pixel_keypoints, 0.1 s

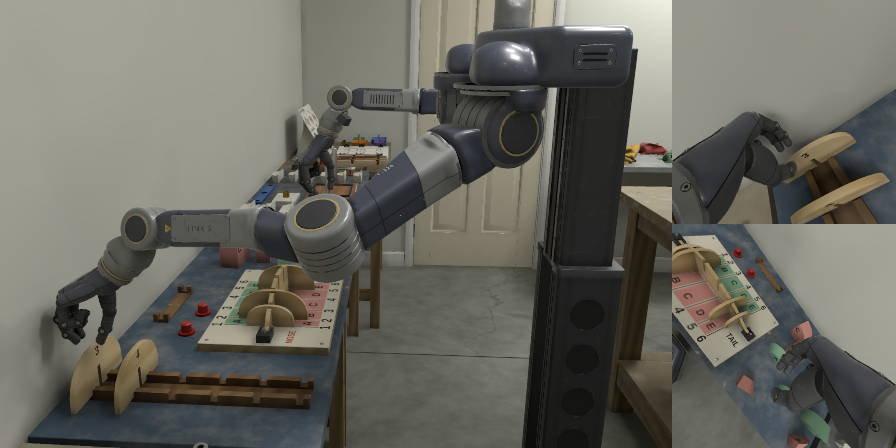R -37 -97 1618, 26 91 33, -93 32 -17, 27, tips 15 26 125, 23 68 126, 7 68 126, -10 40 66, -21 39 60. L -413 186 1025, -9 95 29, 99 12 -9, 23, tips 15 -28 125, 24 -66 126, 6 -66 125, -10 -40 66, -21 -39 60. Base. Camera 553, -1 -96 -27

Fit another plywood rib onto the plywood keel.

R473380500492441500479447500t500501500i500500500m500500500r500500500l500500500 L249566497265668496236662496t500500500m500501500r500500500l500500499 B500500500
